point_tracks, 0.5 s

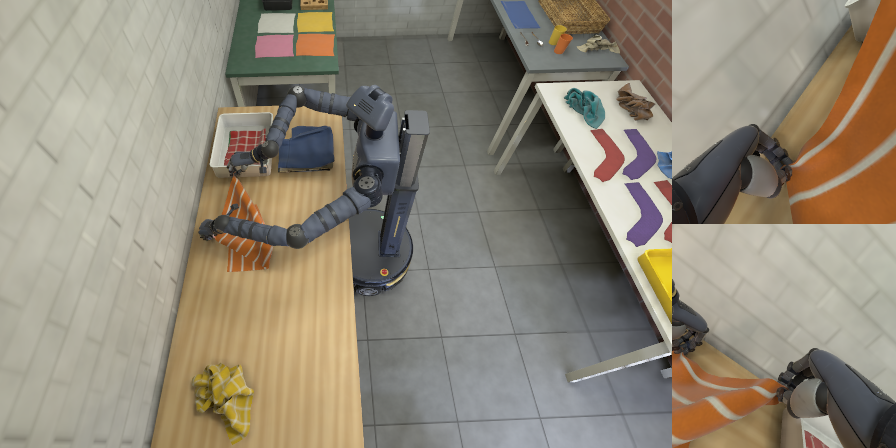R -450 -222 1615, -41 50 76, -91 -18 -37, 0, tips 16 49 121, 22 57 125, 4 53 124, -13 51 122, -28 53 109. L -548 45 1626, -6 50 86, 91 39 -16, 0, tips 15 -45 122, 20 -58 125, 4 -55 124, -12 -52 122, -27 -54 110. Base. Camera 1423, -1 -53 -85
0: (240.2, 156.2, 1.524)
1: (236.8, 173.9, 1.619)
2: (232.3, 172.9, 1.611)
3: (0.016, 0.049, 0.121)
4: (0.022, 0.057, 0.125)
5: (0.004, 0.053, 0.124)
6: (-0.013, 0.051, 0.122)
7: (-0.028, 0.053, 0.109)
10: (207.2, 219.4, 1.523)
11: (215.5, 233.9, 1.625)
12: (211.7, 232.1, 1.628)
13: (0.015, -0.045, 0.122)
14: (0.020, -0.058, 0.125)
15: (0.004, -0.055, 0.124)
16: (-0.012, -0.052, 0.122)
17: (-0.027, -0.054, 0.110)
base: (0.000, 0.000, 0.000)

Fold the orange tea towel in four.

0: (243.9, 152.6, 1.494)
1: (240.0, 170.1, 1.591)
2: (235.5, 168.7, 1.584)
3: (0.018, 0.069, 0.110)
4: (0.020, 0.041, 0.119)
5: (0.004, 0.048, 0.122)
10: (208.8, 213.1, 1.451)
11: (214.1, 227.1, 1.556)
12: (210.0, 225.1, 1.557)
13: (0.018, -0.067, 0.111)
14: (0.019, -0.041, 0.118)
15: (0.004, -0.050, 0.122)
